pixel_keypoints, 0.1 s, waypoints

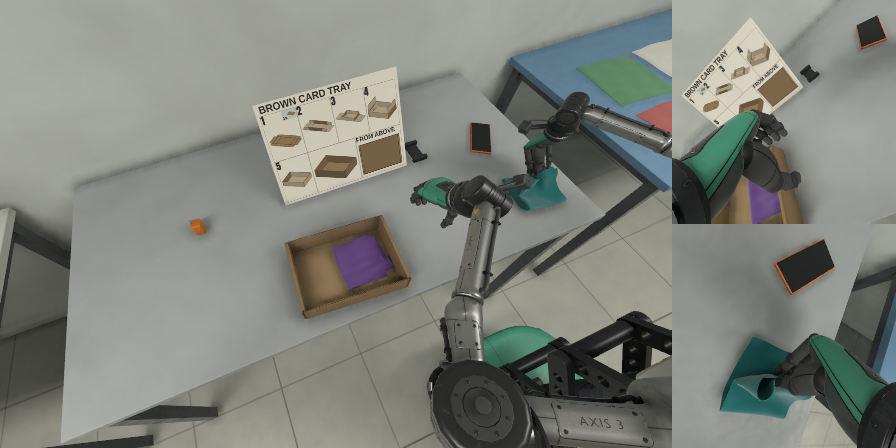R 592 -149 931, 20 88 43, -2 -44 90, 0, tips 13 39 126, 23 50 125, 1 50 127, -13 47 122, -27 49 110. L 241 -32 749, 4 52 86, 35 80 -50, 60, tips 15 -9 124, 21 -84 125, 4 -84 125, -13 -85 122, -28 -87 109. Base. Camera 1601, -4 -51 -86

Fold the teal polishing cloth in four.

R695366517696427512691425512t505533484i496484493m503490495r500501500l500501500 L612431500608501497589459502t500500500i500499500m500500500r500499500l500500500 B500500500
